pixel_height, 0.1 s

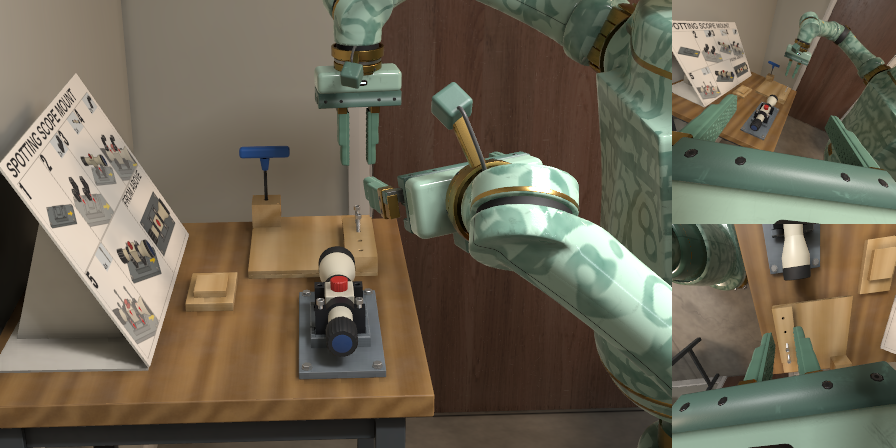R 23 481 1456, -1 100 -1, -99 -1 -12, 24. L 87 339 958, -22 18 96, 96 -10 24, 110. Base. Camera 666, -1 37 93, 100 1 0

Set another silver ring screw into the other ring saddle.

R357165152501497499500 L436176327500500500500 B500500500
